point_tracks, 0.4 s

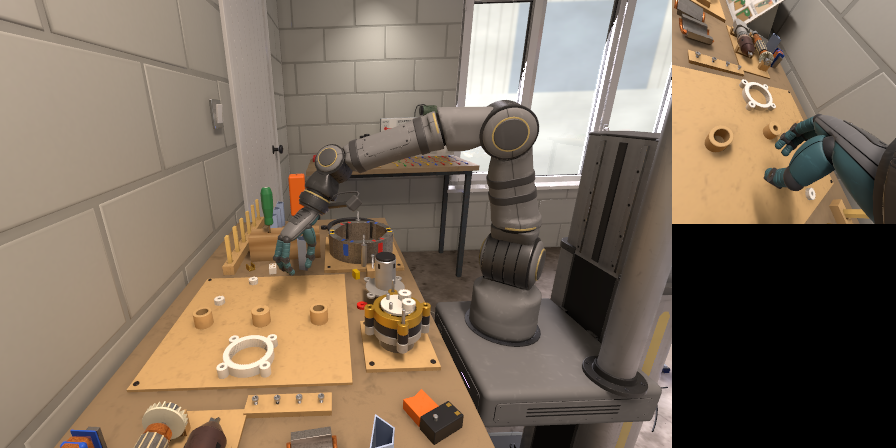R -74 84 668, 5 94 33, -83 22 -52, 27, tips 13 19 104, 20 59 105, 5 59 105. Base. Camera 383, -3 -94 -33
0: (292.4, 207.4, 0.629)
1: (308.3, 261.5, 0.680)
2: (287.4, 268.3, 0.656)
3: (0.013, 0.019, 0.104)
4: (0.020, 0.059, 0.105)
5: (0.005, 0.059, 0.105)
base: (0.000, 0.000, 0.000)

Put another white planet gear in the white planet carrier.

0: (254.1, 208.0, 0.699)
1: (270.0, 257.0, 0.752)
2: (250.0, 262.9, 0.726)
